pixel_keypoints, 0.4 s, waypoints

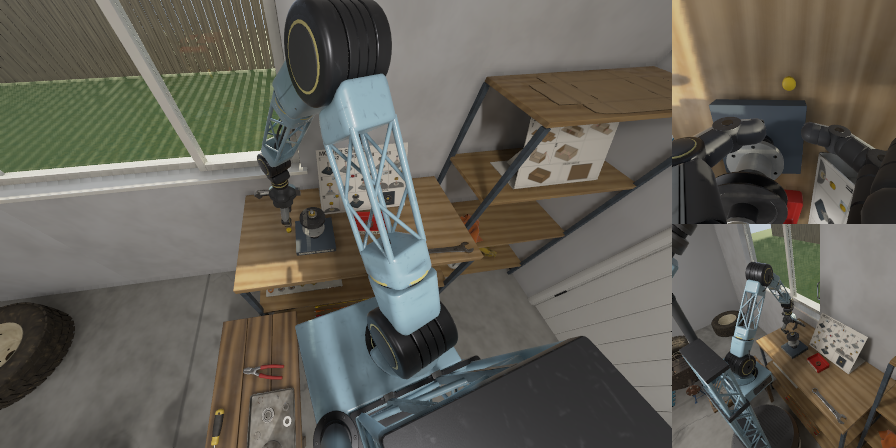R -198 -35 947, 1 61 79, -9 -79 61, 35, tips 0 -31 158, 30 125 157, 0 28 160, -30 124 157. Camera 854, 0 -60 -80

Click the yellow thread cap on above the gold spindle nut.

R445470556450507549451489554t500500500i500500500m500501500r500500500
